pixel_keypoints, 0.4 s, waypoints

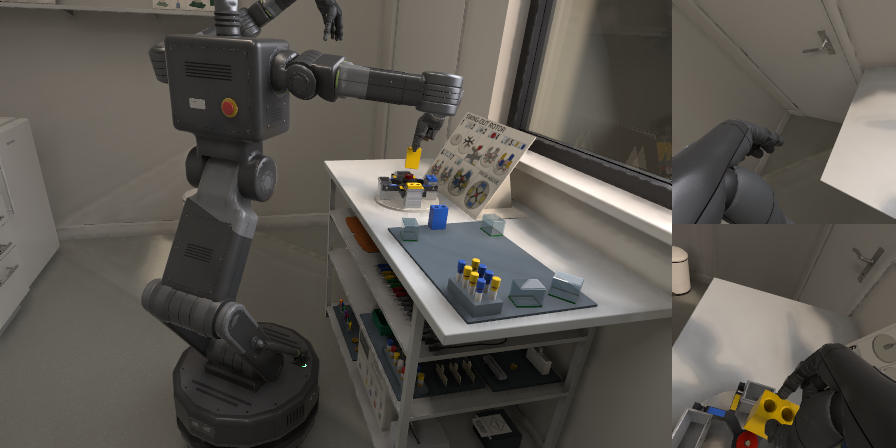R 264 -260 1460, -31 86 41, 9 -40 91, 13, tips 15 27 124, 15 66 125, 7 45 63, -10 43 56, -22 41 51. L -11 -655 1529, -4 91 41, -41 36 -84, 96, tips 15 12 123, 21 -106 124, 4 -106 125, -13 -107 122, -28 -104 102. Base. Camera 1367, 4 -91 -41

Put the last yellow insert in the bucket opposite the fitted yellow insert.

R582338547569389547568386538t501511497i502488497r500500500l500500500 L497163500 B500500500
